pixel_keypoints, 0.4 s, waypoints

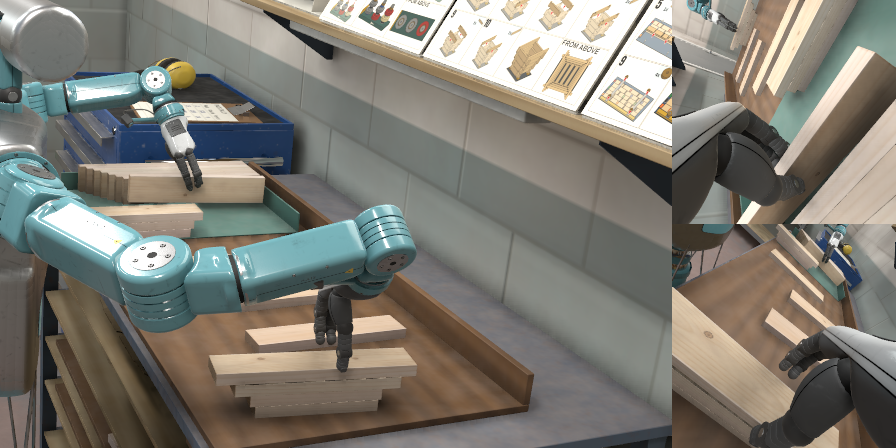R -4 171 1429, -10 95 30, -29 -32 90, 69, tips 15 5 124, 21 89 126, 4 88 125. L -312 -90 2217, 23 87 43, -41 -31 85, 12, tips 14 -31 125, 22 -56 126, 4 -58 126. Base. Camera 696, 10 -95 -31

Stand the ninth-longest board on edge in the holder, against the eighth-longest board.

R508578505508720505490678505t500499500i500500500m499501500 L341370504357443502360447507t503481494i499513495m500506498 B499500500
